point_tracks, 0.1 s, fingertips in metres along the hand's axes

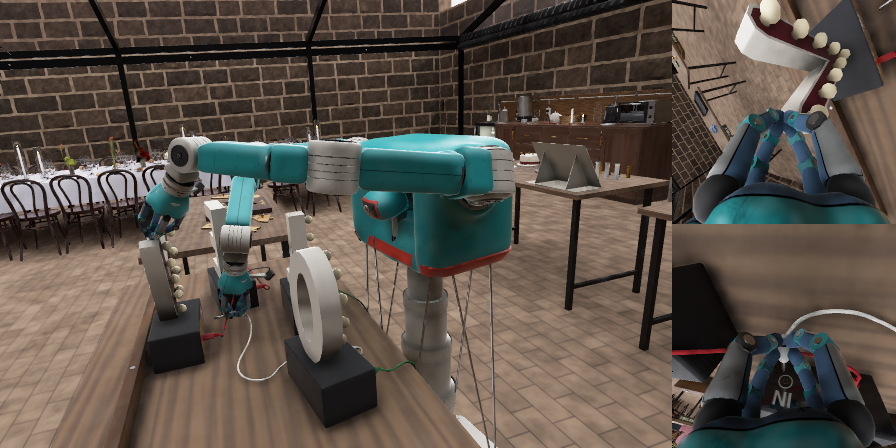R -267 231 1104, -11 91 41, -46 32 -83, 11, tips 0 -10 122, 10 0 121, 0 14 123, -14 0 122. L -395 19 906, -55 72 42, 77 24 58, 1, tips 0 7 123, 7 0 124, 0 -7 124, -6 0 124. Base. Camera 546, -8 -96 -27
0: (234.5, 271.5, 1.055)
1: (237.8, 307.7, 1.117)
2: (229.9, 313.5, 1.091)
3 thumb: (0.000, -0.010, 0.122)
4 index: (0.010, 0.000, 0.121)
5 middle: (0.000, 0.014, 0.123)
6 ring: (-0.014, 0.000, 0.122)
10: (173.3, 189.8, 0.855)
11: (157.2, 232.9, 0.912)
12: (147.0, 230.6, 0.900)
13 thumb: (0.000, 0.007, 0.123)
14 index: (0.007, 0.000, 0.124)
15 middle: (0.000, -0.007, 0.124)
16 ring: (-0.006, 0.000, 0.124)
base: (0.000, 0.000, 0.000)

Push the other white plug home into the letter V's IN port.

0: (234.3, 271.5, 1.055)
1: (236.2, 308.8, 1.113)
2: (231.2, 312.5, 1.096)
3 thumb: (0.000, 0.004, 0.113)
4 index: (-0.009, 0.000, 0.108)
5 middle: (0.000, -0.009, 0.109)
6 ring: (0.008, 0.000, 0.108)
10: (174.2, 195.2, 0.858)
11: (158.0, 237.9, 0.915)
12: (148.5, 235.8, 0.903)
13 thumb: (0.000, 0.002, 0.121)
14 index: (-0.001, 0.000, 0.120)
15 middle: (0.000, -0.001, 0.120)
16 ring: (0.000, 0.000, 0.120)
